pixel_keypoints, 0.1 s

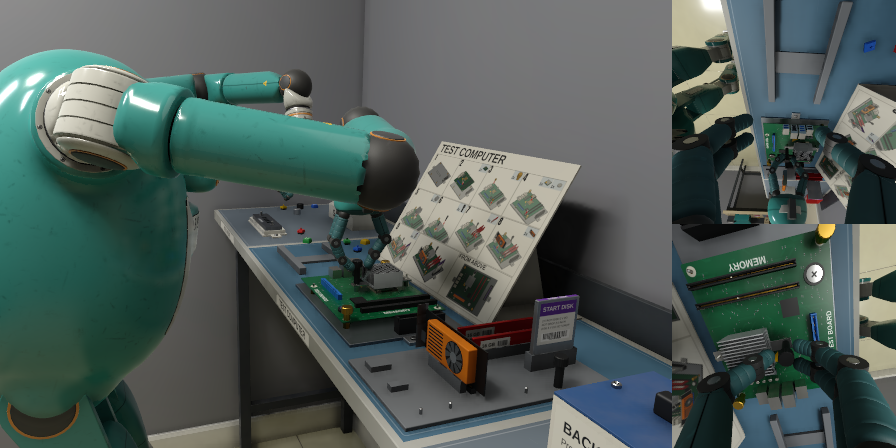R 40 66 1012, -1 98 22, -98 3 -20, 19, tips 0 -19 146, 12 17 146, -12 18 146. L -61 -70 1204, 11 98 -13, 94 -6 34, 68, tips 0 43 145, 12 -42 147, -12 -42 147. Base. Camera 1223, 2 -97 -23

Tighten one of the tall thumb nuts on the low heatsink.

R523455500531550510512556492t500500500i500501501m500501501 L464368500492448501449451499t500500500m500499500 B500500500
